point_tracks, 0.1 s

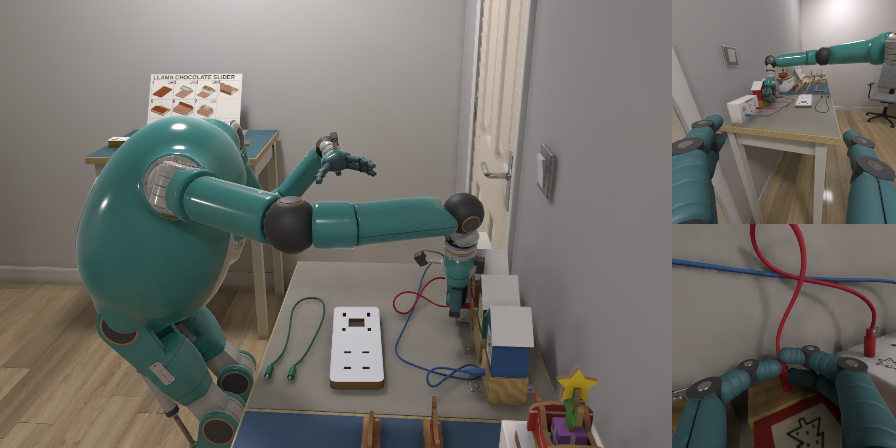R 236 164 1201, 7 78 62, 22 -62 75, 1, tips 0 -11 129, 12 3 132, -12 10 130. L 26 -133 1635, 22 42 -88, -97 22 -14, 126, tips 0 75 145, 12 -74 147, -12 -74 147. Base. Camera 623, -2 -93 -37
0: (458.1, 261.0, 1.127)
1: (454.0, 309.7, 1.193)
2: (454.8, 302.2, 1.209)
3: (0.000, -0.011, 0.129)
4: (0.012, 0.003, 0.132)
5: (-0.012, 0.010, 0.130)
10: (334.9, 159.2, 1.741)
11: (318.4, 179.2, 1.625)
12: (370.7, 168.1, 1.645)
13: (0.000, 0.075, 0.145)
14: (0.012, -0.074, 0.147)
15: (-0.012, -0.074, 0.147)
base: (0.000, 0.000, 0.000)

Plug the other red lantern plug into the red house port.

0: (463.1, 260.4, 1.125)
1: (459.4, 309.0, 1.192)
2: (460.0, 301.6, 1.207)
3: (0.000, 0.008, 0.115)
4: (0.012, -0.014, 0.119)
5: (-0.012, -0.006, 0.120)
10: (335.6, 159.4, 1.741)
11: (319.1, 179.4, 1.625)
12: (371.4, 168.4, 1.645)
